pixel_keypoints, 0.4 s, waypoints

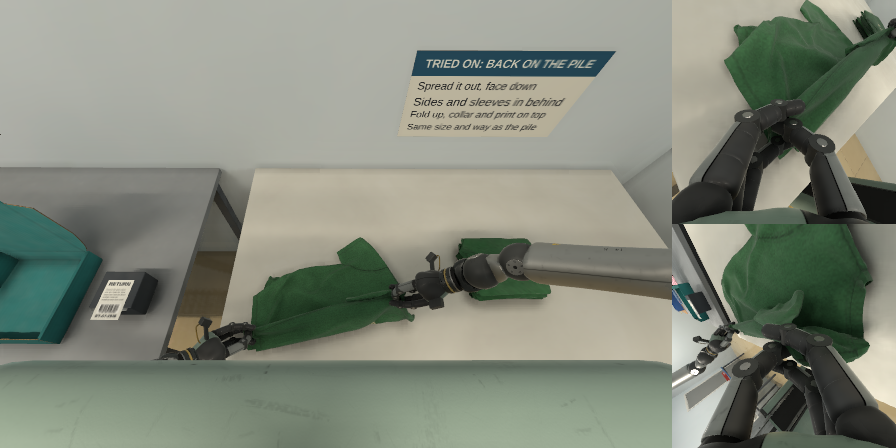R 162 197 742, -68 40 61, 73 49 49, 0, tips 0 6 140, 23 -14 139, 0 18 152, -23 -14 139. L -241 304 761, 66 -13 74, 75 21 -63, 0, tips 0 -8 140, 23 13 139, 0 -18 153, -23 13 140. Base. Head 0 57. Camera 846, 0 -54 -84

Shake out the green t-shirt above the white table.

R598603522556616518561621523t500516487i500500500m500467485r500499500 L370692499t500486488i500499501m500534485r500501500 B500500500
